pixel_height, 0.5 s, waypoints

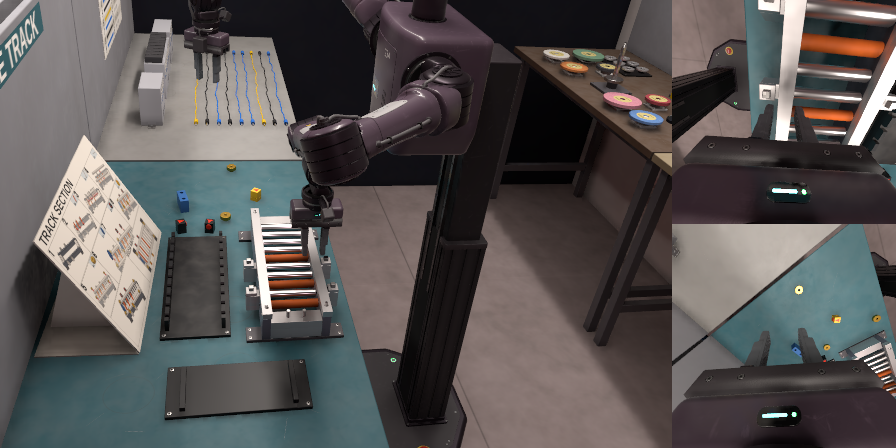R -298 609 1661, 0 100 0, 94 0 -35, 40. L 17 819 1180, 0 100 0, -98 0 -17, 30. Base. Camera 898, 4 53 84, 100 -8 0

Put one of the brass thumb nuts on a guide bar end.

R207075289 L311219106500500500510 B500500500
